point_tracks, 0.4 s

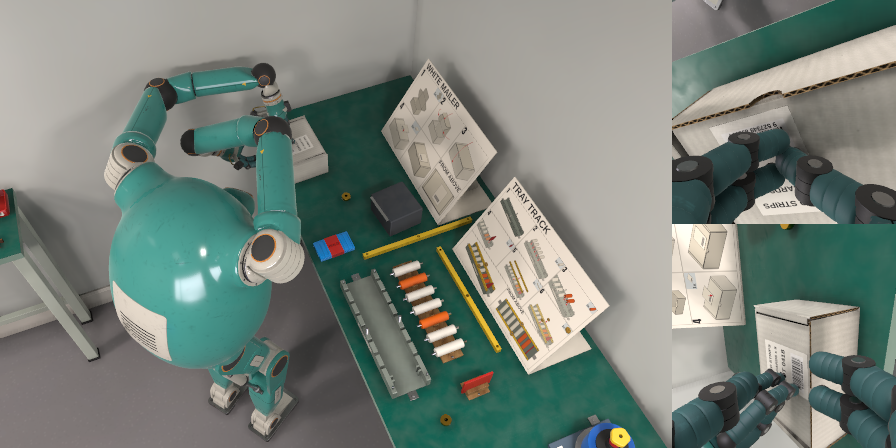R -213 -213 1949, 75 4 66, -50 68 53, 30, tips 0 -24 145, 12 23 147, -12 23 146. L -148 -266 2065, 27 71 65, 3 -68 73, 0, tips 0 4 145, 12 -5 147, -12 -6 146. Base. Camera 1614, -2 -59 -81
0: (228.6, 146.4, 1.870)
1: (267.1, 144.9, 1.935)
2: (259.5, 157.4, 1.962)
3: (0.000, -0.024, 0.145)
4: (0.012, 0.023, 0.147)
5: (-0.012, 0.023, 0.146)
10: (275.3, 106.8, 1.987)
11: (288.0, 136.5, 2.073)
12: (287.5, 140.2, 2.058)
13: (0.000, 0.004, 0.145)
14: (0.012, -0.005, 0.147)
15: (-0.012, -0.006, 0.146)
base: (0.000, 0.000, 0.000)

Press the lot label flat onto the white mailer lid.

0: (228.5, 146.4, 1.870)
1: (267.0, 144.9, 1.936)
2: (259.4, 157.5, 1.963)
3: (0.000, -0.025, 0.145)
4: (0.012, 0.023, 0.146)
10: (274.9, 97.4, 1.965)
11: (287.8, 127.8, 2.051)
12: (287.3, 131.5, 2.036)
13: (0.000, 0.007, 0.145)
14: (0.012, -0.006, 0.146)
15: (-0.012, -0.009, 0.146)
